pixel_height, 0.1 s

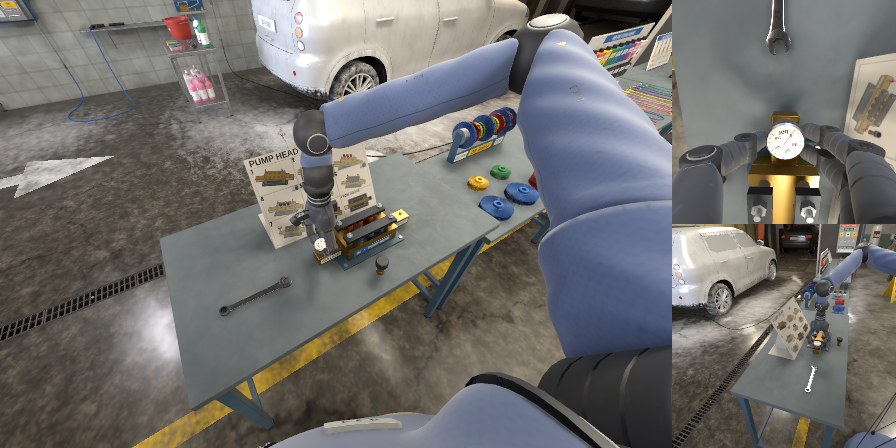R -43 613 499, 0 100 0, -49 0 87, 41, tips 0 -32 177, 15 31 178, -15 31 178. Base. Head -15 46. Camera 696, 0 72 69, 100 0 0

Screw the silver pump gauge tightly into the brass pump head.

R321243083501501500503t500498500i500503500m500503500 B500500500
